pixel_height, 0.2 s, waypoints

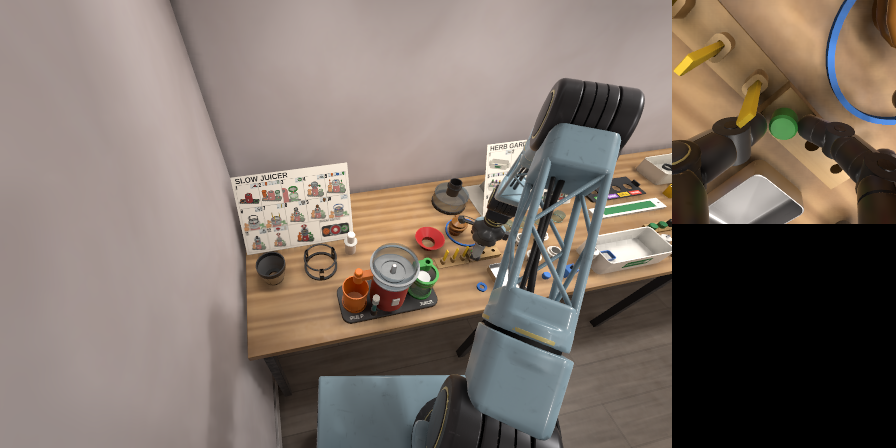R 517 938 667, 3 100 4, 52 -5 85, 25, tips 0 -27 176, 30 94 176, 0 21 177, -30 94 176. Base. Camera 984, 0 76 65, 100 0 0

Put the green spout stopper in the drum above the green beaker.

R474250046500500500513t500496500i500517491m500508500r500518491 B500500500
